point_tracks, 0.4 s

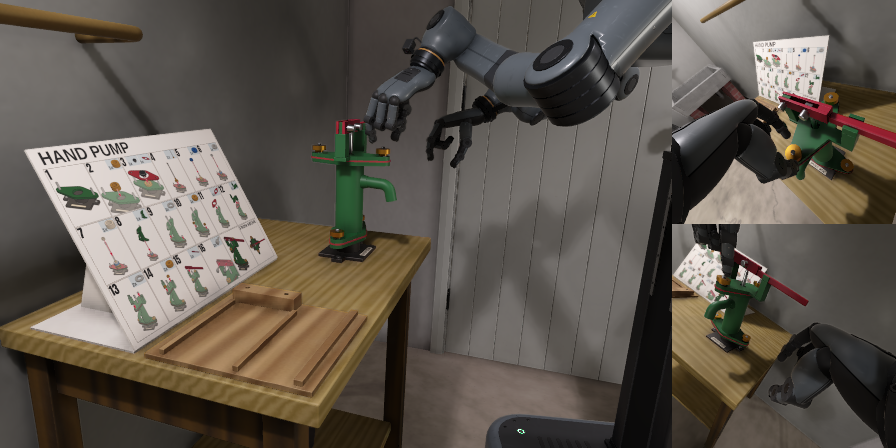R 249 -154 1168, -28 95 9, -95 -29 7, 24, tips 17 19 123, 26 74 125, 6 44 75, -13 40 66. L 97 -172 970, -11 88 46, 77 -21 60, 21, tips 17 -20 124, 26 -72 125, 6 -44 74, -13 -40 66. Base. Camera 326, 1 -97 -26
0: (457.3, 106.8, 1.157)
1: (450.7, 159.6, 1.167)
2: (432.4, 154.3, 1.170)
3: (0.017, 0.019, 0.123)
4: (0.026, 0.074, 0.125)
5: (0.006, 0.044, 0.075)
6: (-0.013, 0.040, 0.066)
10: (395.3, 71.0, 0.915)
11: (392.3, 133.1, 0.983)
12: (377.3, 135.3, 0.958)
13: (0.017, -0.020, 0.124)
14: (0.026, -0.072, 0.125)
15: (0.006, -0.044, 0.074)
16: (-0.013, -0.040, 0.066)
base: (0.000, 0.000, 0.000)

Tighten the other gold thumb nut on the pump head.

0: (457.3, 106.7, 1.157)
1: (450.7, 159.6, 1.167)
2: (432.4, 154.2, 1.170)
3: (0.018, 0.018, 0.123)
4: (0.026, 0.075, 0.125)
5: (0.006, 0.043, 0.075)
6: (-0.013, 0.041, 0.066)
10: (394.9, 82.6, 0.920)
11: (392.0, 143.6, 0.987)
12: (376.9, 146.1, 0.962)
13: (0.018, -0.020, 0.124)
15: (0.006, -0.044, 0.075)
